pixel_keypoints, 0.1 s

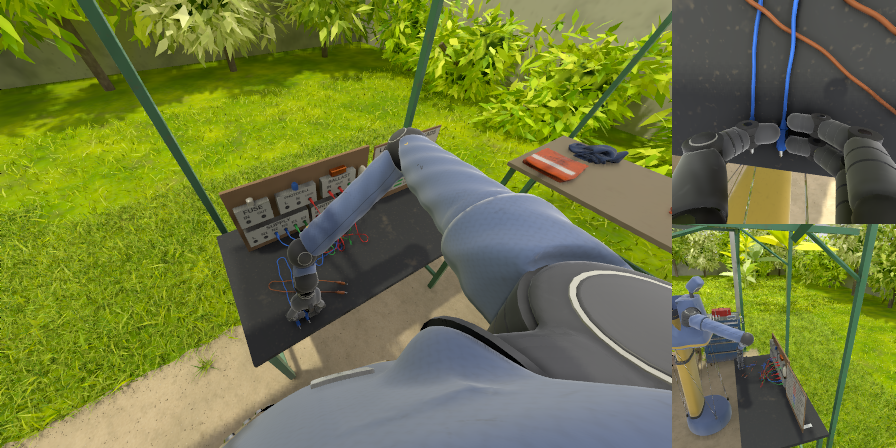R -119 356 892, -9 69 72, 86 -31 41, 7, tips 0 -16 159, 15 13 160, -15 13 160. Base. Head -23 49. Camera 913, 0 -66 -76

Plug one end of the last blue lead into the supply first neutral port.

R469612500467633503471630497t500503500i500495500m500495500 B500500500
